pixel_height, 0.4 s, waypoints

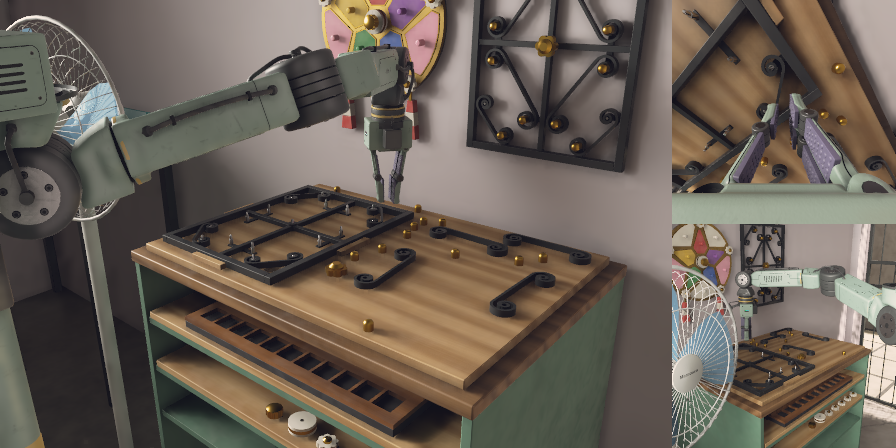R 93 399 1211, 0 100 0, 99 0 16, 14. Base. Camera 477, -1 36 93, 100 2 0

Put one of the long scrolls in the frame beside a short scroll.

R415197096500438500500 B500500500
